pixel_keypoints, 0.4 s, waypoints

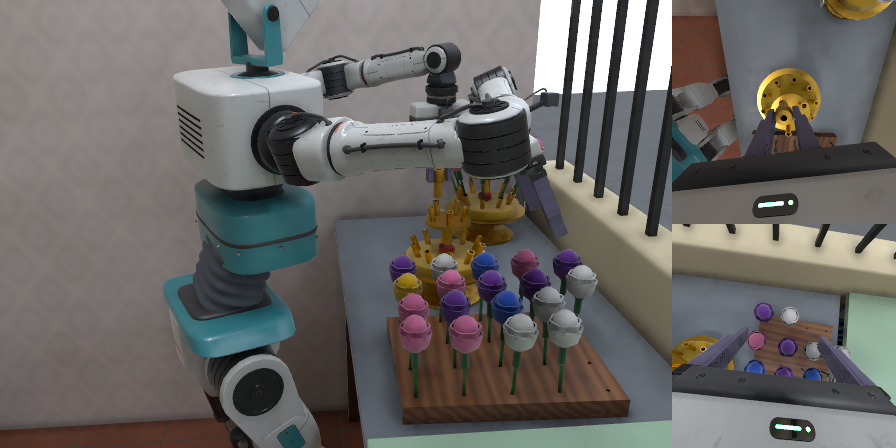R 383 -15 1144, 45 83 33, 2 36 -93, 128. L 233 -109 1415, 3 93 36, 98 -10 17, 32. Base. Camera 704, -3 -93 -36

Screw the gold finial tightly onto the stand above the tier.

R684402500694466500721508500 L613362480620440480602442481 B500500500
